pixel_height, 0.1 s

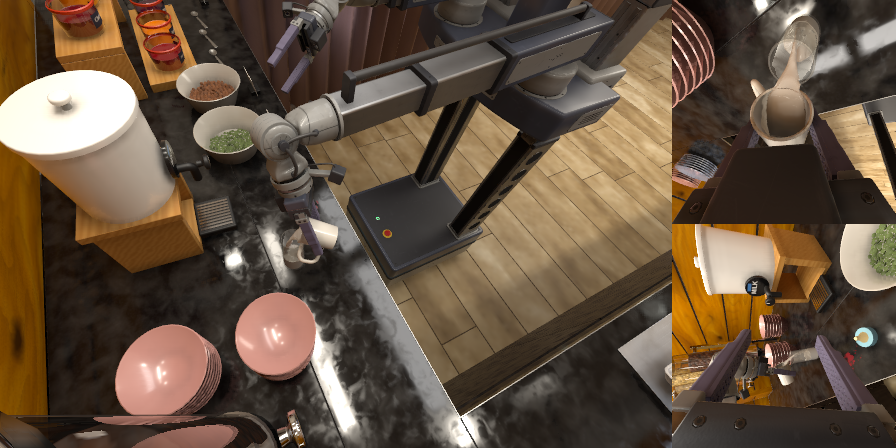R -91 452 656, -50 38 -78, 23 93 30, 80. L 7 580 312, 32 92 -24, 2 25 97, 53. Camera 715, 6 86 51, 100 -8 0

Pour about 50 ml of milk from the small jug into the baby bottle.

R280074263 L317236138499500496490
